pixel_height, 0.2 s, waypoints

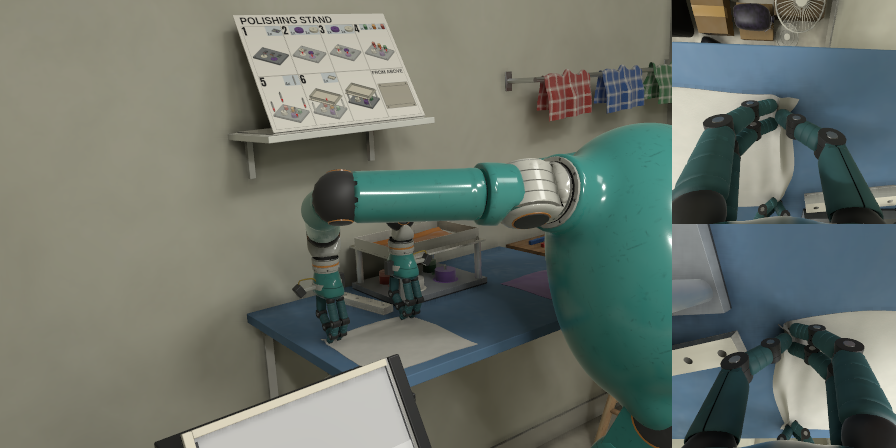R 121 542 1470, -1 100 1, 53 1 -85, 0, tips 0 0 143, 12 14 145, -12 11 145. L -51 541 1365, -1 100 1, -52 -1 85, 0, tips 0 -1 143, 12 -15 146, -12 -14 145. Base. Camera 558, -2 21 98, 100 7 0

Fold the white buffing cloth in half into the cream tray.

R403312014501500500500t500504497i500496499m500497499 L329333014500501500500t500496498i500506498m500504499 B500500500
